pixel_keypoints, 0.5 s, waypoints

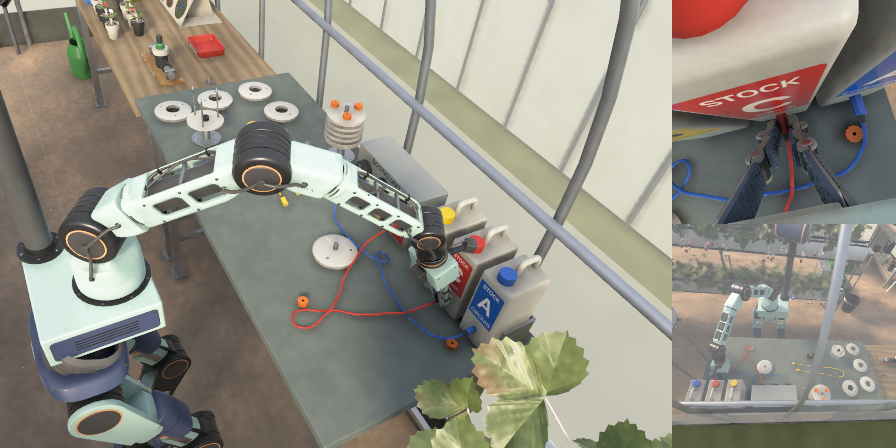R 242 165 1259, 25 56 79, 50 63 -60, 13. Base. Camera 1015, 11 -72 -68

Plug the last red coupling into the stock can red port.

R598567500596592505609617495 B500500500
